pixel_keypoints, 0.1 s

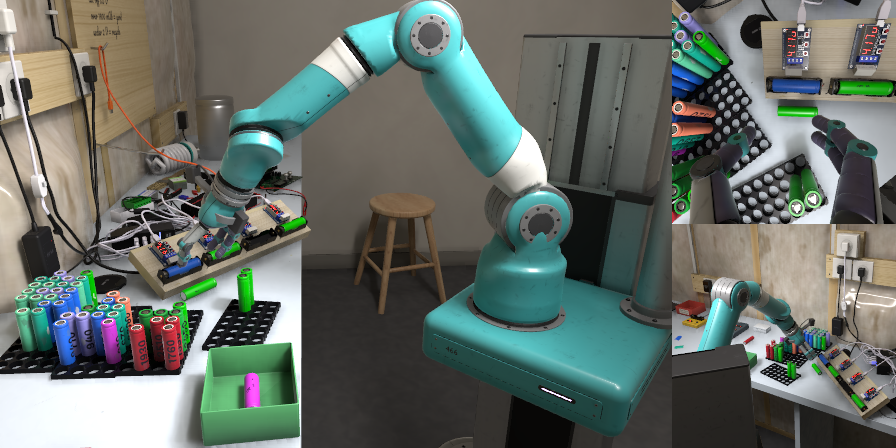R -216 47 871, -47 72 51, 54 -23 81, 56, tips 0 -36 122, 10 34 123, -10 35 123. Camera 427, 0 -94 -34

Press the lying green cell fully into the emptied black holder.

R392475522350564530383544521t500500500i500500500m500500500
